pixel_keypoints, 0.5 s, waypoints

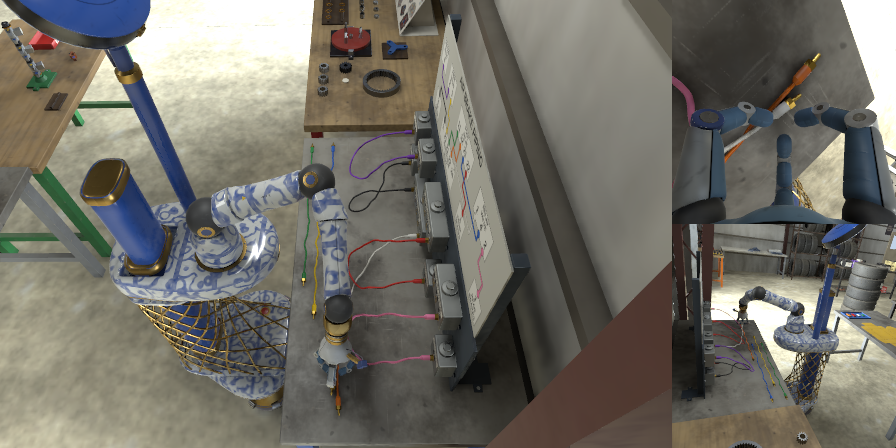R -7 425 1258, -5 85 52, -94 14 -32, 27, tips 0 -22 132, 19 10 132, -19 11 132. Base. Camera 1305, -3 -59 -81

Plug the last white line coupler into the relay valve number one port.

R497700497505733508487742507t500500500i501501500m500500500 B500500500
